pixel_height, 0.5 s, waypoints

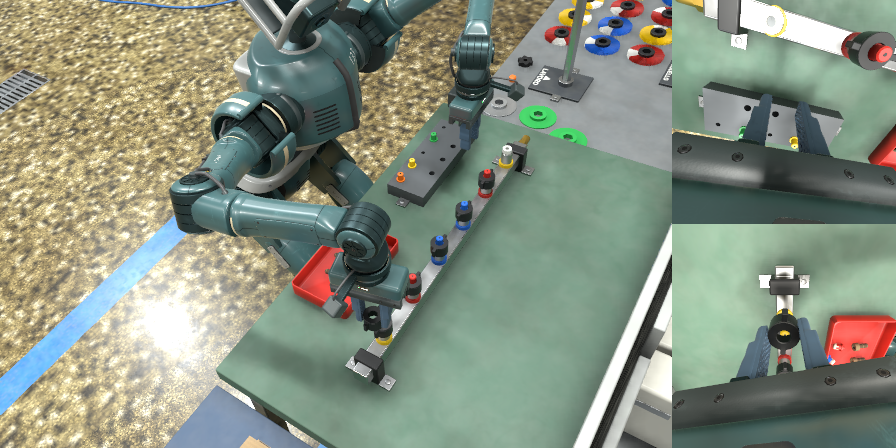R -32 832 545, 0 100 0, -93 0 37, 31. L 186 869 994, 1 100 1, -55 1 -84, 28. Base. Camera 986, -8 74 67, 99 11 0

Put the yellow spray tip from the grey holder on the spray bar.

R372315154500500500469 L418146085500500500500 B500500500
